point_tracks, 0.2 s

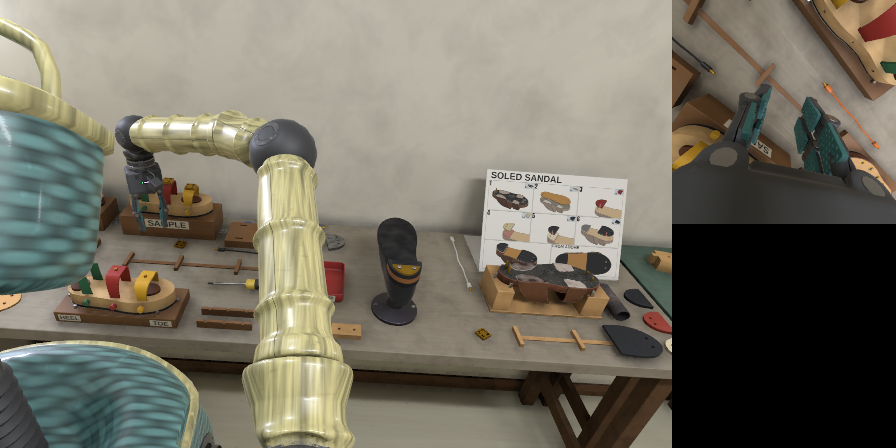R -481 -12 1148, -4 87 49, -89 20 -41, 42. Base. Camera 787, 7 -84 -53
0: (143.0, 176.1, 1.089)
1: (163.7, 216.2, 1.161)
2: (138.4, 220.7, 1.135)
base: (0.000, 0.000, 0.000)

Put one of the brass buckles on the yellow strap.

0: (151.6, 173.6, 1.113)
1: (172.1, 214.0, 1.181)
2: (145.4, 215.1, 1.168)
